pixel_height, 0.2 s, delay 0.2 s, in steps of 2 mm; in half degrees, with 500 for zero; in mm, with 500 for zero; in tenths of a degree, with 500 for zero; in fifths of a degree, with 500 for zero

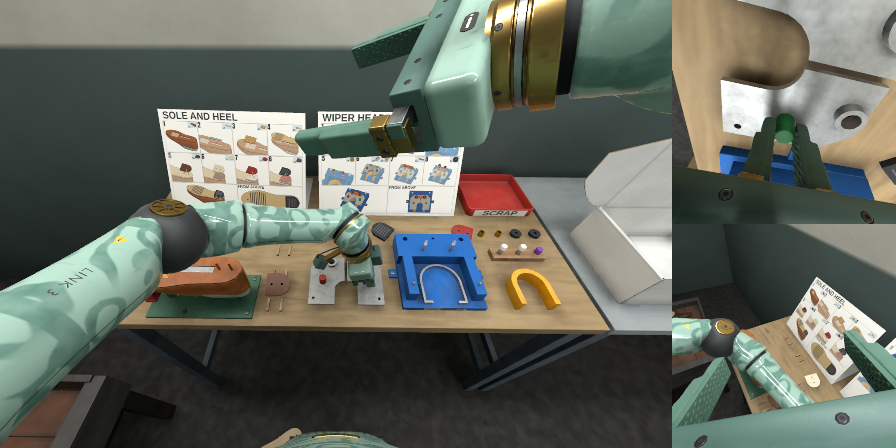R 6 103 245, -79 39 48, 40 -26 88, 110. L 84 587 336, 31 95 1, 2 -1 100, 18. Base. Head 0 49. Camera 1421, 0 75 66, 100 0 0

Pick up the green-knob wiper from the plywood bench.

R342093659 L370274425500500500483 B500500500
